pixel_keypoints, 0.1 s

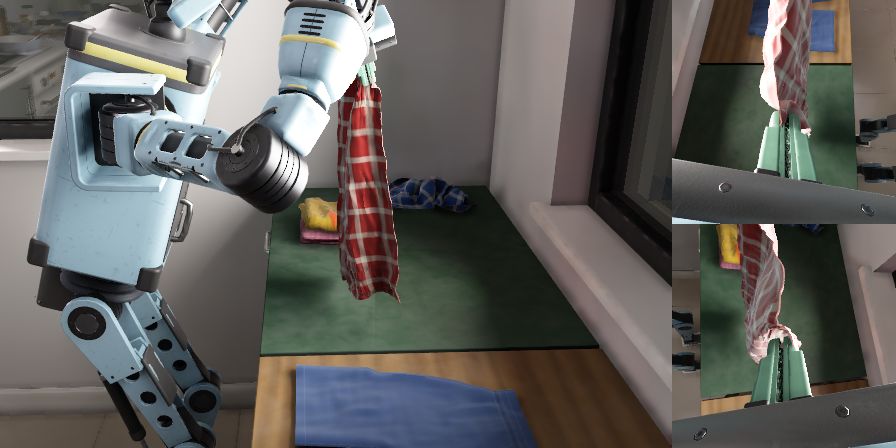R 52 -251 1238, 19 48 86, 94 -35 -1, 2. L 28 -306 1508, 17 93 -34, -96 23 15, 2. Base. Camera 1533, 0 -93 -38

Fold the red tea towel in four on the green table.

R513206508523284507532278506 L500185498510260502518257503 B500500500
